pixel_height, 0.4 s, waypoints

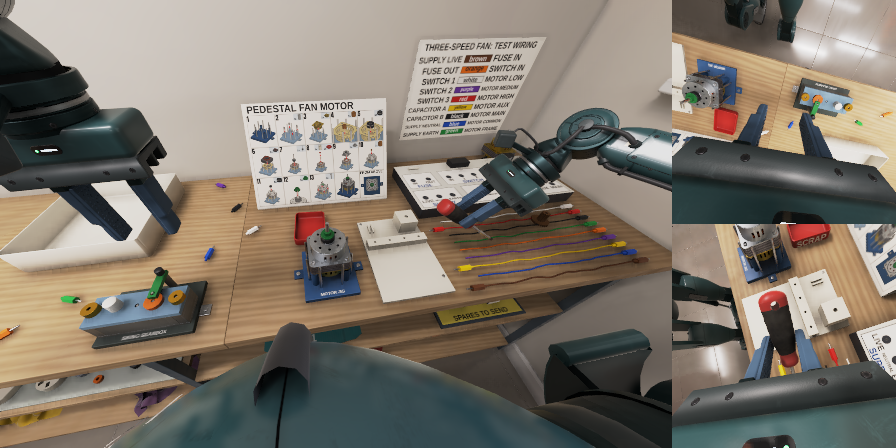R 263 316 342, -59 80 -1, -4 -2 100, 32. L -227 189 187, 1 100 0, -98 1 -18, 46. Base. Head -10 45. Camera 472, 0 71 71, 100 0 0

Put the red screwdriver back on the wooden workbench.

R483216113502505461468 L085244262500501501500 B500500500 E500500
